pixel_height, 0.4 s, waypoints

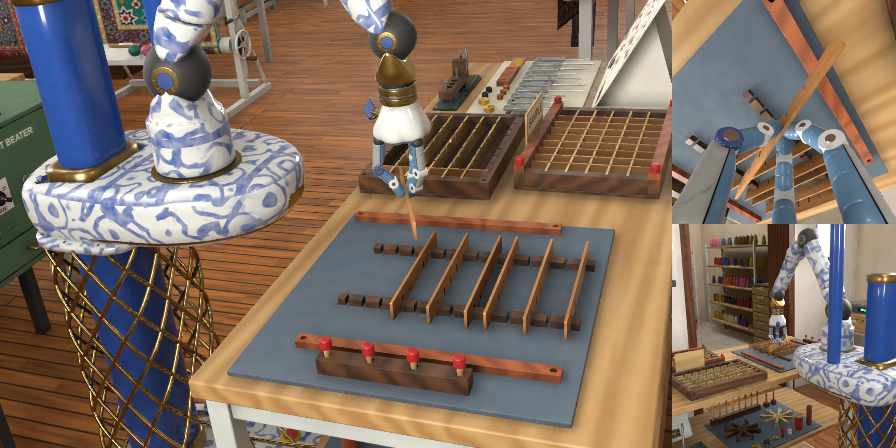R 52 562 1262, 1 100 -1, 100 -1 2, 0, tips 0 -11 146, 6 3 145, -5 3 146. Base. Camera 671, -5 44 90, 99 12 0

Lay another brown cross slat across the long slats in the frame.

R414160108500449501505t500516491i483489488m518489487
